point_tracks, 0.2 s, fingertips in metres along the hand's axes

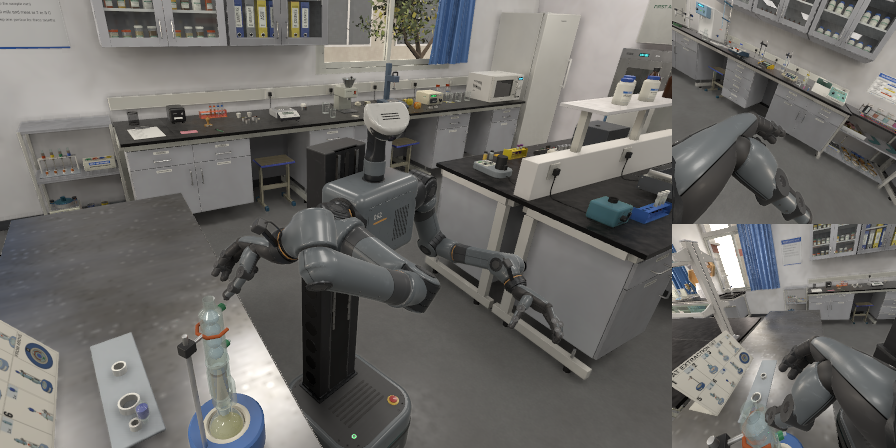R -212 110 782, -63 77 9, -41 -43 80, 53, tips 17 12 124, 27 82 125, 6 81 125, -13 40 66. L 552 295 1131, -33 81 -48, -93 -18 32, 96, tips 17 13 122, 29 -106 123, 6 -107 125, -18 -107 121. Base. Camera 887, 3 -89 -46
0: (262.8, 232.4, 0.771)
1: (228.2, 291.3, 0.752)
2: (220.8, 270.6, 0.811)
3 thumb: (0.017, 0.012, 0.124)
4 index: (0.027, 0.082, 0.125)
5 middle: (0.006, 0.081, 0.125)
6 ring: (-0.013, 0.040, 0.066)
10: (537.3, 290.5, 1.189)
11: (511.4, 323.6, 1.149)
12: (556.7, 334.8, 1.113)
13 thumb: (0.017, 0.013, 0.122)
14 index: (0.029, -0.106, 0.123)
15 middle: (0.006, -0.107, 0.125)
16 ring: (-0.018, -0.107, 0.121)
base: (0.000, 0.000, 0.000)

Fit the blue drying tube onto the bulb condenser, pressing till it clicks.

0: (247.4, 229.0, 0.810)
1: (215.5, 284.7, 0.790)
2: (207.6, 269.2, 0.837)
3 thumb: (0.017, 0.018, 0.123)
4 index: (0.027, 0.080, 0.125)
5 middle: (0.006, 0.078, 0.124)
6 ring: (-0.013, 0.041, 0.066)
10: (537.1, 290.4, 1.189)
11: (511.2, 323.6, 1.149)
12: (556.5, 334.7, 1.112)
